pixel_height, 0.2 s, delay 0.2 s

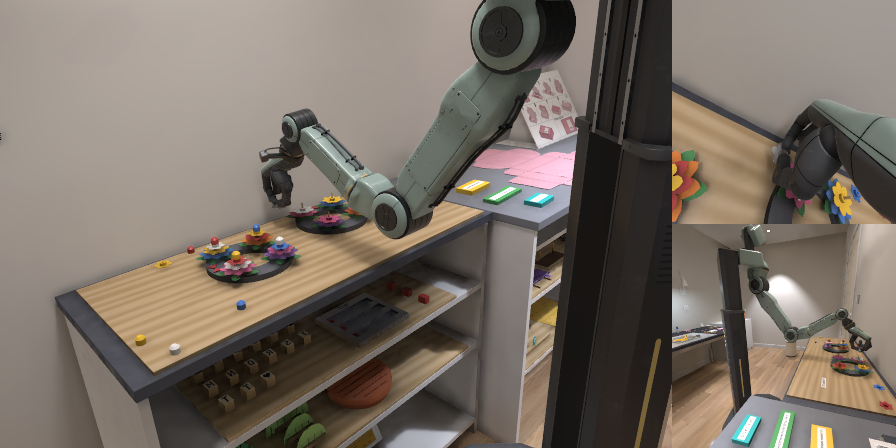R -182 444 1286, 0 100 1, -55 -1 84, 2, tips 22 40 129, 25 69 131, 8 54 76, -13 51 68. Base. Camera 514, -2 37 93, 100 6 0

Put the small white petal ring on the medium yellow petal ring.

R306190089499489500498t501506498i500495497m500500500r500500500 B500500500
